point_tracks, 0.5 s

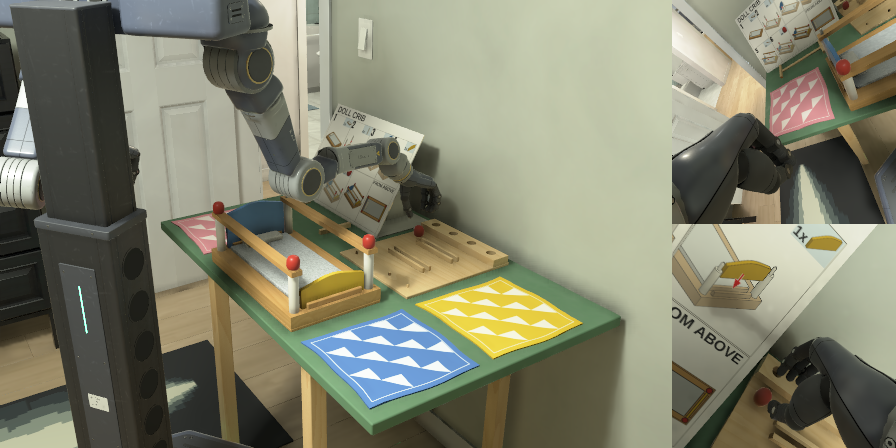R 216 -38 1855, 11 88 46, 79 -35 49, 35, tips 15 22 124, 21 71 125, 4 72 125, -13 72 122, -28 75 110. L -502 -90 1687, 1 92 39, -66 30 -69, 0, tips 13 -42 123, 22 -49 125, 3 -50 125, -13 -51 121, -28 -53 109. Base. Camera 783, 0 -92 -40
0: (413.8, 167.0, 1.800)
1: (408.8, 212.2, 1.841)
2: (424.0, 205.1, 1.868)
3: (0.015, 0.022, 0.124)
4: (0.021, 0.071, 0.125)
5: (0.004, 0.072, 0.125)
6: (-0.013, 0.072, 0.122)
7: (-0.028, 0.075, 0.110)
10: (120.4, 137.3, 1.640)
11: (123.1, 186.6, 1.680)
12: (130.3, 184.4, 1.694)
13: (0.013, -0.042, 0.123)
14: (0.022, -0.049, 0.125)
15: (0.003, -0.050, 0.125)
16: (-0.013, -0.051, 0.121)
17: (-0.028, -0.053, 0.109)
base: (0.000, 0.000, 0.000)

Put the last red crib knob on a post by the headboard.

0: (414.1, 178.1, 1.812)
1: (409.2, 222.7, 1.854)
2: (424.3, 215.5, 1.880)
3: (0.015, 0.021, 0.125)
5: (0.004, 0.071, 0.125)
10: (120.4, 137.4, 1.640)
11: (123.1, 186.7, 1.680)
12: (130.4, 184.4, 1.694)
13: (0.013, -0.045, 0.122)
14: (0.022, -0.051, 0.125)
15: (0.004, -0.049, 0.125)
